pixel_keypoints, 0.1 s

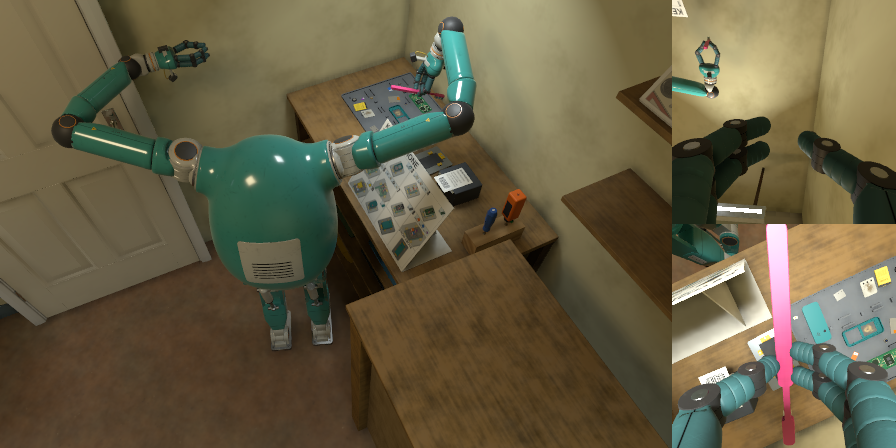R 278 -441 1668, -25 55 80, -4 -83 56, 7, tips 0 -12 145, 12 12 146, -12 12 146. L -434 -565 1636, 92 -32 21, -39 -74 55, 22, tips 0 20 146, 12 -19 147, -12 -19 147. Base. Camera 2275, -3 -58 -82

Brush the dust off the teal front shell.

R597256500583303502582298498t500525486i500479490m500479490 L330253500t500500500i500500500m500500500 B504499521
